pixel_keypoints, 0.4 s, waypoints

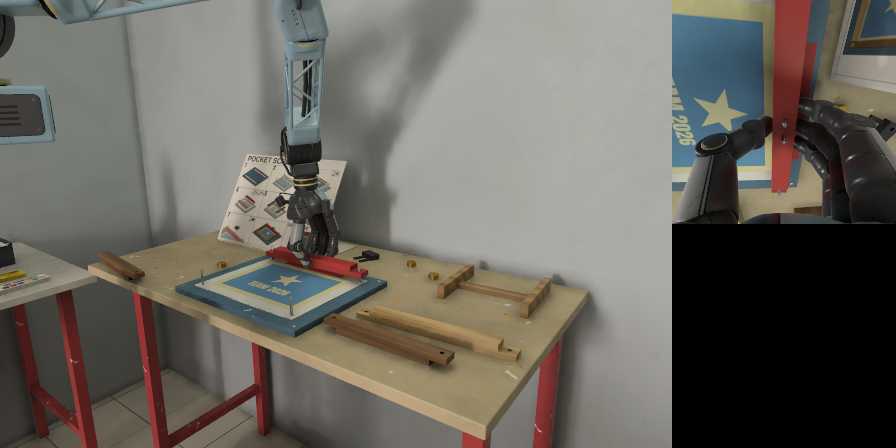R -57 81 1228, 8 96 28, 62 -27 74, 24, tips 0 -24 175, 30 23 177, 0 23 178, -30 22 178. Camera 433, -2 -97 -25

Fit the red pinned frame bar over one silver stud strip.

R472485502473556506480550497t500525490i500485495m500483494r500485495
